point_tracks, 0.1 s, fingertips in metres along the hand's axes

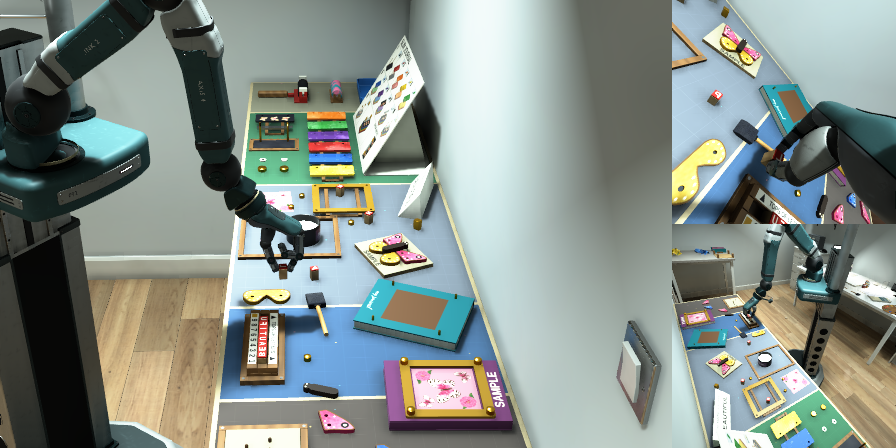R -104 83 1705, -1 92 39, 100 -2 7, 6, tips 15 31 124, 16 59 126, 6 44 72. Base. Camera 1017, 1 -87 -48
0: (281.8, 208.7, 1.658)
1: (276.4, 264.7, 1.704)
2: (289.4, 264.3, 1.706)
3 thumb: (0.015, 0.031, 0.124)
4 index: (0.016, 0.059, 0.126)
5 middle: (0.006, 0.044, 0.072)
base: (0.000, 0.000, 0.000)

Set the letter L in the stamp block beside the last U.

0: (267.2, 229.9, 1.625)
1: (261.9, 286.3, 1.671)
2: (273.4, 286.7, 1.671)
3 thumb: (0.015, 0.033, 0.124)
4 index: (0.016, 0.057, 0.126)
5 middle: (0.006, 0.044, 0.073)
